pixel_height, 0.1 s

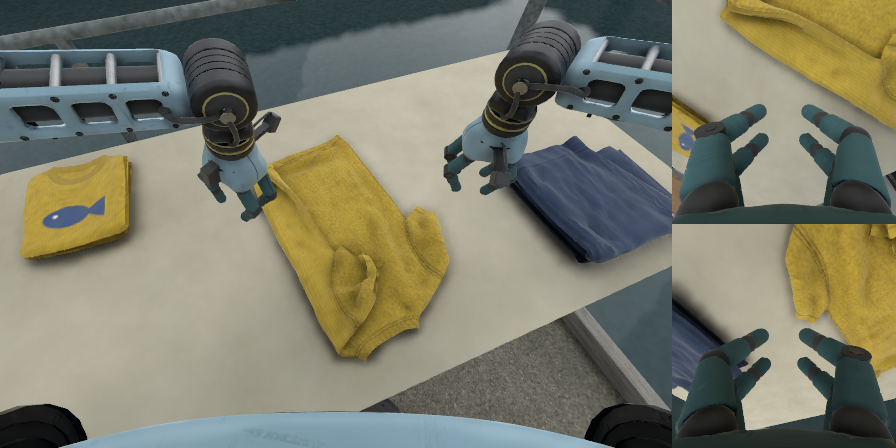R 234 420 363, 6 99 11, -98 4 17, 31, tips 19 -23 131, 19 24 131, -19 23 131, -19 -23 131. L -156 416 317, -17 98 10, 81 19 -56, 36, tips 19 26 131, 19 -26 131, -19 -26 131, -19 26 131. Base. Head 0 57. Camera 574, 0 84 54, 100 0 0

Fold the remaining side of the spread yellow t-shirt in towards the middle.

R489165159503518507499t500500500i500500500m500501500r500499501 L246211160500483485501t500500500i500500500m500499500r500500500 B500500500
